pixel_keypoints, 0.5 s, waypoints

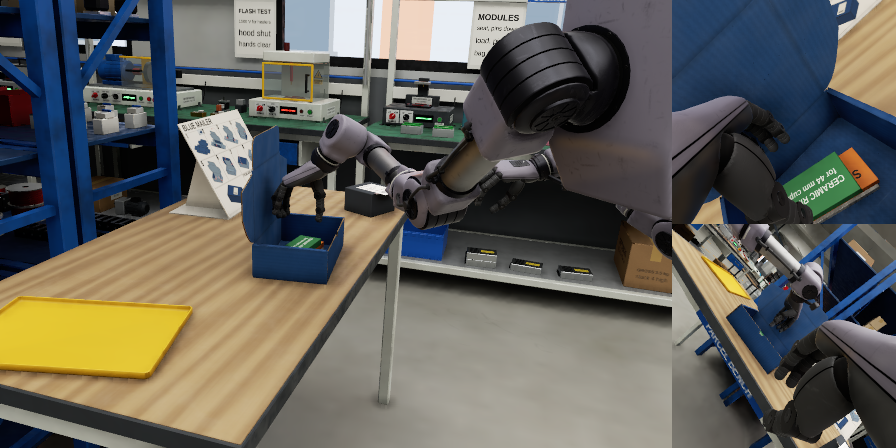R 364 -49 1366, -54 75 39, -84 -41 -36, 34, tips 15 22 125, 23 71 126, 5 71 125, -13 71 122, -33 72 109. L -80 -24 1316, -4 95 31, 92 15 -35, 70, tips 15 -4 125, 24 -89 126, 5 -89 126, -15 -90 122, -37 -89 109. Base. Camera 498, 4 -95 -30

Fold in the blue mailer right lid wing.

R678402509654470502636451501t500498500i500503500m500503500r500503500l500502500 L468406494485486494450475502t500504500i500496500m500496500r500496500l499496499 B500501500
